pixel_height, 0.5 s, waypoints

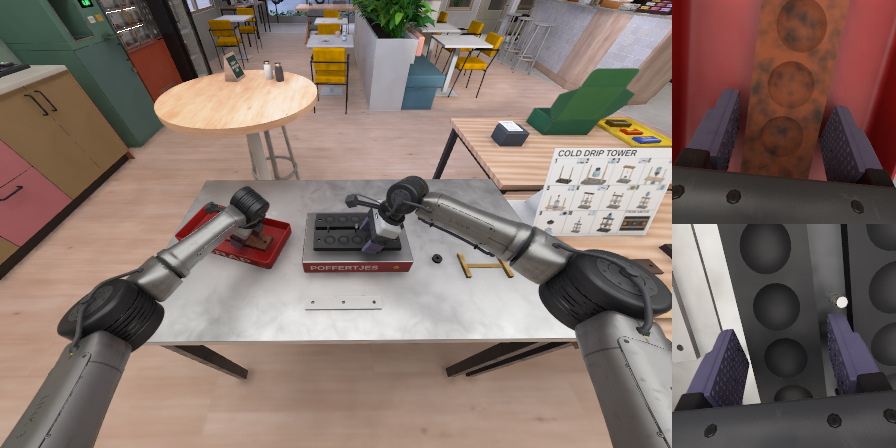R 90 489 375, -40 92 0, -1 0 100, 64. L -294 562 444, -41 90 13, 30 0 95, 65. Base. Head 0 49. Camera 586, 0 75 66, 100 0 0

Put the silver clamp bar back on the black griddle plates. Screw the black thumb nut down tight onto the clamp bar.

R370229133500499500500 L239226064500502500500
